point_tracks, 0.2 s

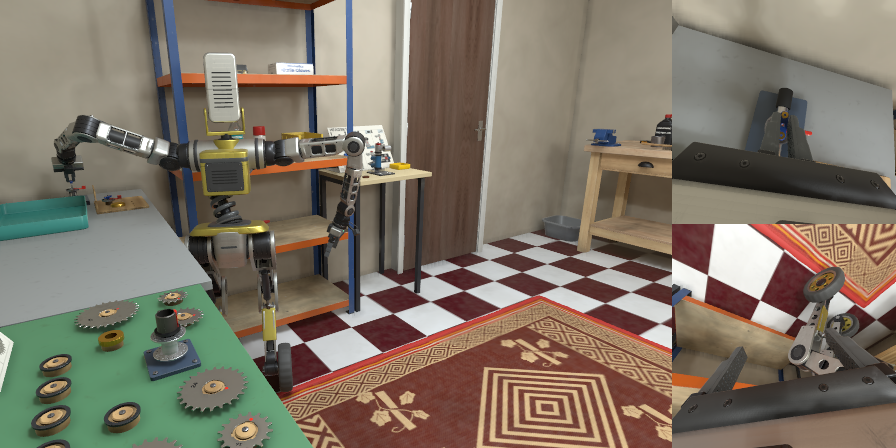R -22 115 1914, -32 88 36, -28 27 -92, 110. L -1185 -202 1896, -34 60 73, 83 -16 53, 11. Base. Camera 1244, -2 -96 -28
0: (338.5, 225.2, 1.872)
1: (334.0, 244.0, 1.974)
2: (325.7, 253.5, 1.855)
10: (66.2, 158.8, 1.808)
11: (73.5, 177.4, 1.904)
12: (65.3, 178.2, 1.888)
base: (0.000, 0.000, 0.000)

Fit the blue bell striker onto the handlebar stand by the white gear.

10: (66.2, 159.0, 1.809)
11: (72.1, 177.8, 1.901)
12: (66.8, 178.3, 1.891)
